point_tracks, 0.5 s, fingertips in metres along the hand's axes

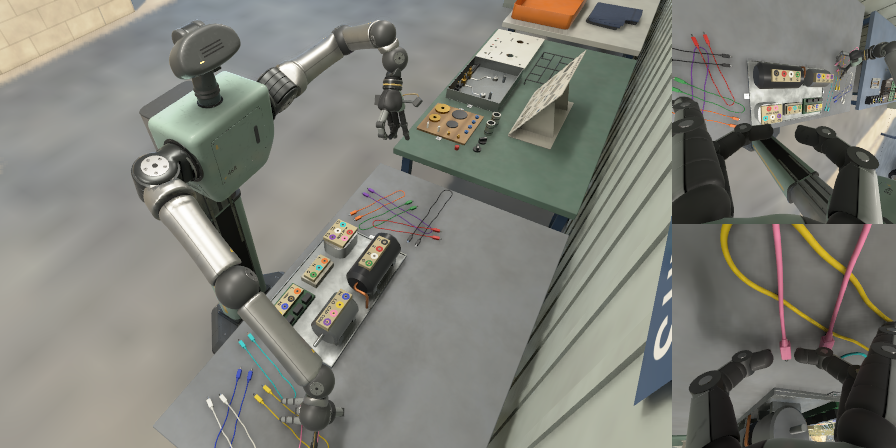R -45 523 1199, 1 39 92, -100 -2 2, 21, tips 0 -21 129, 23 101 130, 0 18 131, -23 101 130. L 160 -262 1331, -6 96 26, -54 18 -82, 22, tips 0 21 129, 23 -97 134, 0 -19 130, -23 -100 132. Base. Camera 1247, -4 -66 -75
0: (316.8, 411.0, 1.088)
1: (326.4, 410.4, 1.199)
2: (311.7, 410.0, 1.199)
3 thumb: (0.000, -0.021, 0.129)
4 index: (0.023, 0.101, 0.130)
5 middle: (0.000, 0.018, 0.131)
6 ring: (-0.023, 0.101, 0.130)
10: (390.4, 98.2, 1.300)
11: (383.6, 138.6, 1.313)
12: (389.7, 138.3, 1.348)
13 thumb: (0.000, 0.021, 0.129)
14 index: (0.023, -0.097, 0.134)
15 middle: (0.000, -0.019, 0.130)
16 ring: (-0.023, -0.100, 0.132)
base: (0.000, 0.000, 0.000)

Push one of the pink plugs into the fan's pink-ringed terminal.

0: (319.8, 412.2, 1.092)
1: (329.6, 411.9, 1.202)
2: (315.1, 410.6, 1.204)
3 thumb: (0.000, -0.020, 0.129)
4 index: (0.023, 0.102, 0.129)
6 ring: (-0.023, 0.102, 0.129)
10: (390.5, 98.2, 1.300)
11: (383.7, 138.6, 1.313)
12: (389.8, 138.3, 1.348)
14 index: (0.023, -0.102, 0.129)
15 middle: (0.000, -0.018, 0.131)
16 ring: (-0.023, -0.103, 0.128)
